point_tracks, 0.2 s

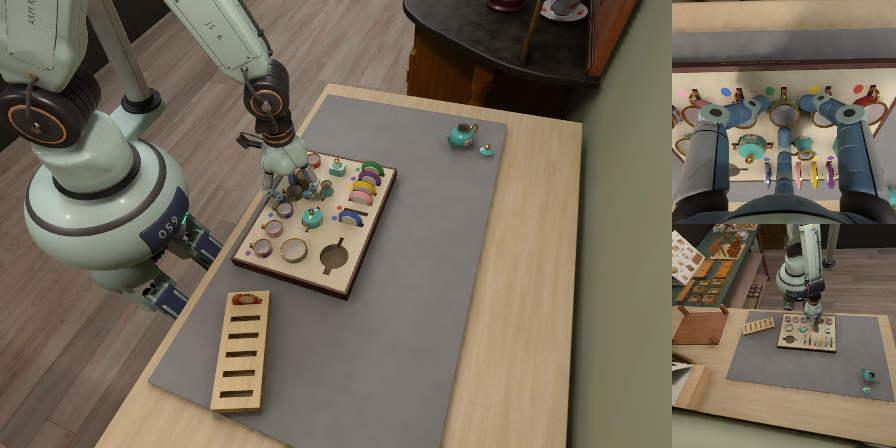R -91 -72 849, 8 59 81, 79 -53 30, 41, tips 0 -28 147, 25 14 147, -25 15 146. Base. Camera 682, -8 -59 -80
0: (281.7, 147.9, 0.752)
1: (280.6, 196.7, 0.840)
2: (304.2, 182.1, 0.858)
3: (0.000, -0.028, 0.147)
4: (0.025, 0.014, 0.147)
5: (-0.025, 0.015, 0.146)
base: (0.000, 0.000, 0.000)

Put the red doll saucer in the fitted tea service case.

0: (281.3, 146.5, 0.749)
1: (280.2, 195.7, 0.837)
2: (304.1, 181.0, 0.856)
3: (0.000, -0.029, 0.147)
5: (-0.024, 0.015, 0.146)
